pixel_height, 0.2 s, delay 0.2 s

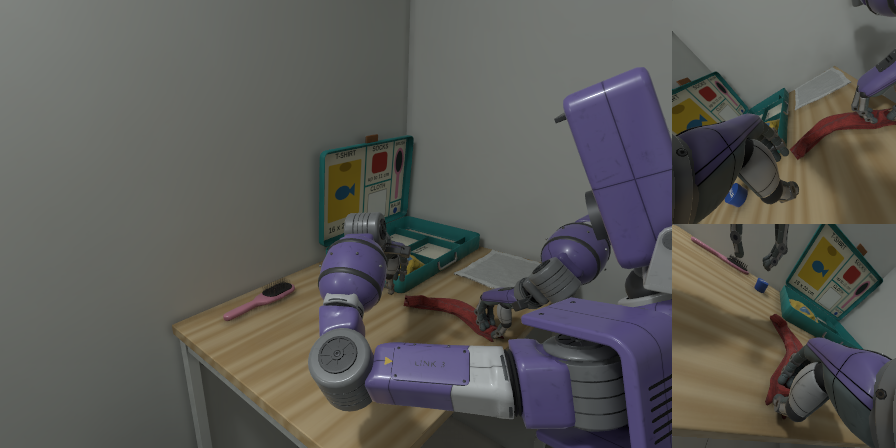R 345 566 854, -5 99 11, -44 -12 89, 18, tips 16 34 122, 21 65 124, 4 69 124, -13 68 122. L 128 458 896, 8 98 15, -46 17 -87, 39, tips 15 -20 124, 21 -74 125, 4 -74 125, -13 -75 122. Base. Camera 581, -1 33 94, 100 2 0

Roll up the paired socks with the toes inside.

R488329015500500500488t500507500i500493500m500494500r500493500 L395281123500500500501t500500500i500501500m500500500r500500500
